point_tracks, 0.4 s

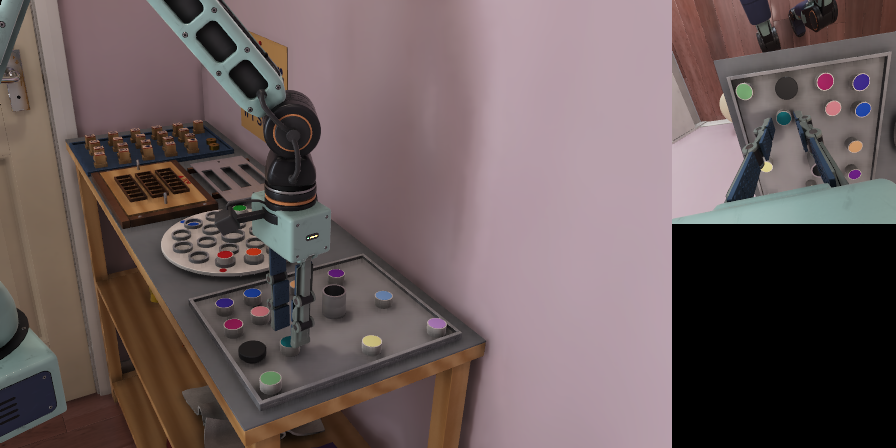R -62 134 892, -3 89 45, -60 -37 71, 36. Camera 568, 3 -90 -44
0: (289.4, 243.6, 0.839)
1: (300.8, 331.6, 0.873)
2: (278.0, 311.7, 0.912)

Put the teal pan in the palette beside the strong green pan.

0: (289.2, 244.8, 0.840)
1: (300.8, 332.8, 0.873)
2: (278.0, 313.0, 0.913)
